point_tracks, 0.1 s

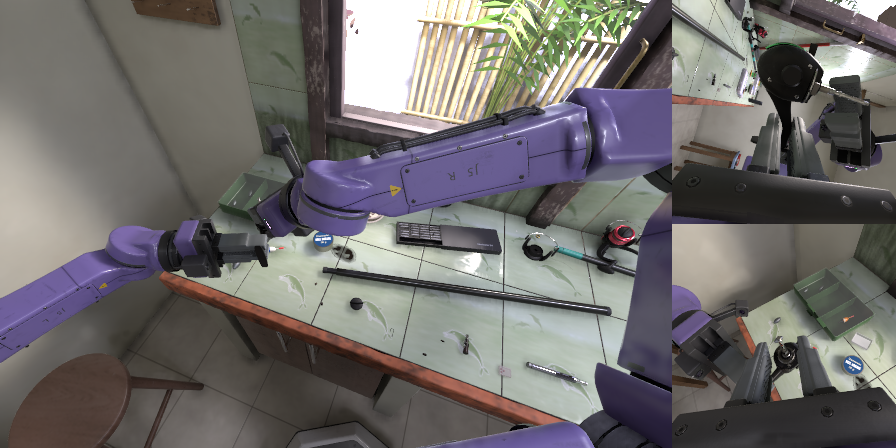R -116 -26 499, -56 2 83, 67 -57 47, 30. L -128 39 510, 100 -4 4, 0 -73 -68, 14. Base. Head -9 50. Camera 658, 0 -64 -77
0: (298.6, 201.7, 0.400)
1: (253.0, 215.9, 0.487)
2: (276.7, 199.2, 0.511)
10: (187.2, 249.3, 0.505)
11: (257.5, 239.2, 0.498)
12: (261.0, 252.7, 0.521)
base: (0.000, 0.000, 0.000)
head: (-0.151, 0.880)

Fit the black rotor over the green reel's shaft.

0: (324.9, 187.1, 0.362)
1: (271.8, 207.5, 0.451)
2: (298.3, 193.3, 0.476)
10: (187.4, 249.5, 0.503)
11: (258.7, 242.3, 0.502)
12: (260.7, 250.3, 0.515)
